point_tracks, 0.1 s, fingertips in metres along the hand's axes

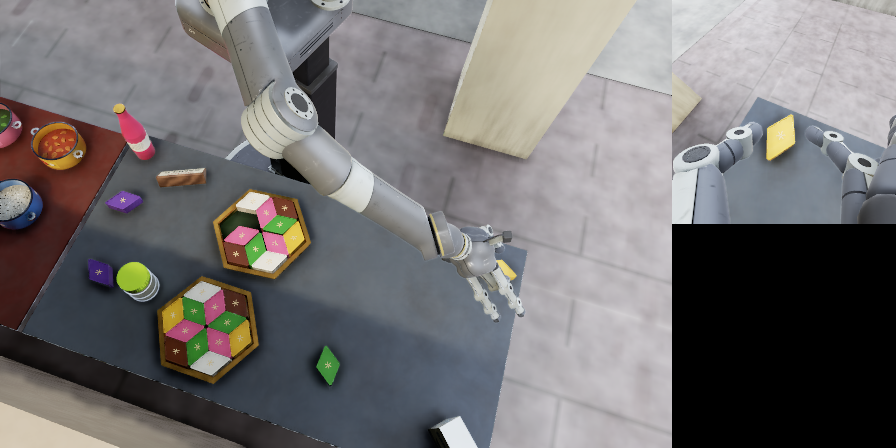R 391 93 1214, 70 25 67, 5 92 -40, 55, tips 0 -40 176, 30 124 157, 0 38 178, -30 124 157. Camera 2034, 2 -40 -92
0: (472.8, 251.4, 1.134)
1: (496.5, 247.5, 1.229)
2: (502.1, 277.2, 1.199)
3 thumb: (0.000, -0.040, 0.176)
4 index: (0.030, 0.124, 0.157)
5 middle: (0.000, 0.038, 0.178)
6 ring: (-0.030, 0.124, 0.157)

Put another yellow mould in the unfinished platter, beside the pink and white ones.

0: (474.2, 254.4, 1.146)
1: (497.6, 250.1, 1.240)
2: (503.4, 279.8, 1.210)
